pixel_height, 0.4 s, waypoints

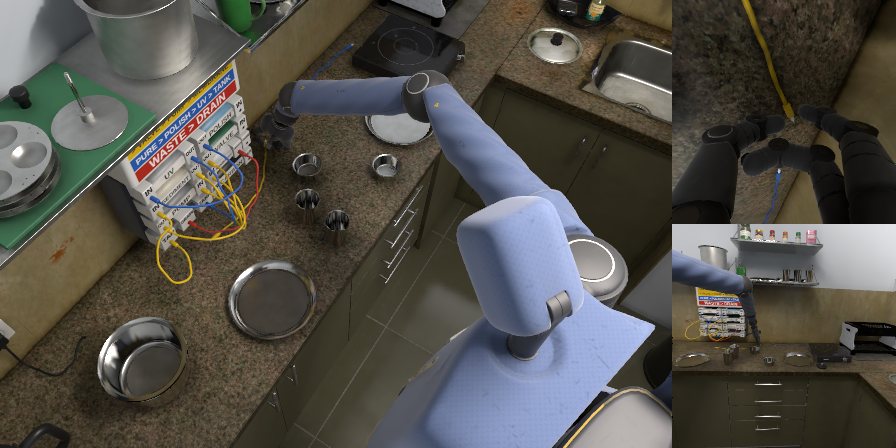R -216 1461 1302, -29 89 35, -85 -41 34, 0, tips 0 -10 169, 15 28 178, -15 -25 119. Base. Camera 1502, 0 83 55, 100 0 0

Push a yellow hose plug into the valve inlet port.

R268141033501498500500t500500499i500501500m500500500 B501500500
